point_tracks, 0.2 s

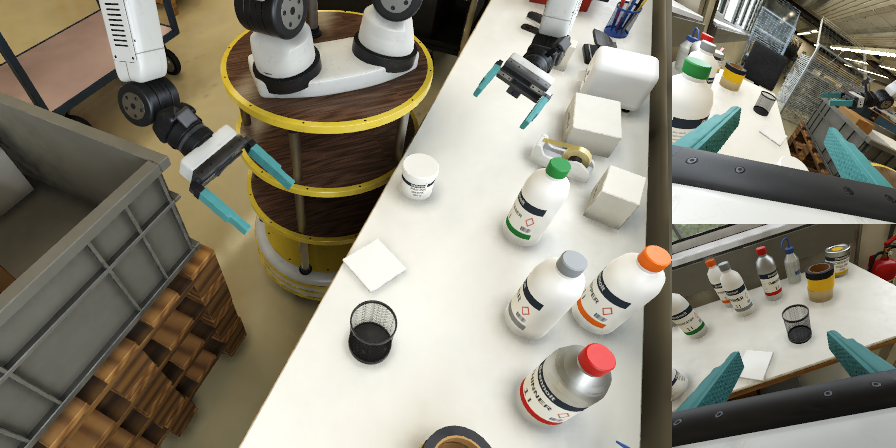R -122 -36 733, 74 66 6, -55 66 -51, 110. L 360 -255 910, -60 66 -44, -78 -61 14, 110. Camera 773, 1 -62 -78
0: (212.1, 155.5, 0.726)
1: (287.4, 179.3, 0.766)
2: (240.0, 227.1, 0.700)
10: (524.3, 76.4, 0.964)
11: (477.0, 87.6, 0.919)
12: (527.1, 122.3, 0.901)

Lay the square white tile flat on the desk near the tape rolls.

0: (235.6, 155.9, 0.729)
1: (306.0, 185.2, 0.779)
2: (257.6, 231.2, 0.718)
10: (524.3, 76.4, 0.964)
11: (477.0, 87.6, 0.919)
12: (527.1, 122.2, 0.901)
